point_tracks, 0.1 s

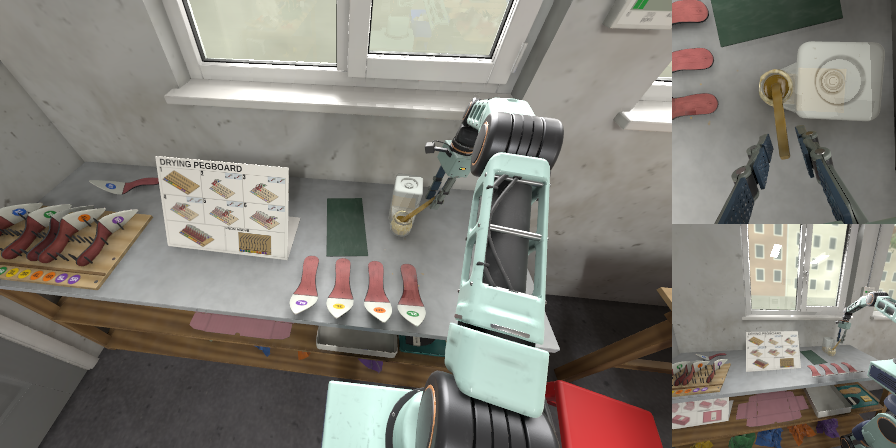R 314 -81 883, -16 67 72, -8 -74 67, 36. Base. Head 6 49. Camera 762, 0 -66 -75
0: (449.7, 167.0, 0.796)
1: (435.5, 203.6, 0.864)
2: (430.0, 191.9, 0.901)
base: (0.000, 0.000, 0.000)
head: (0.101, 0.852)

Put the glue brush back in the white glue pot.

0: (449.9, 166.8, 0.796)
1: (435.6, 203.5, 0.864)
2: (430.1, 191.7, 0.901)
head: (0.098, 0.850)
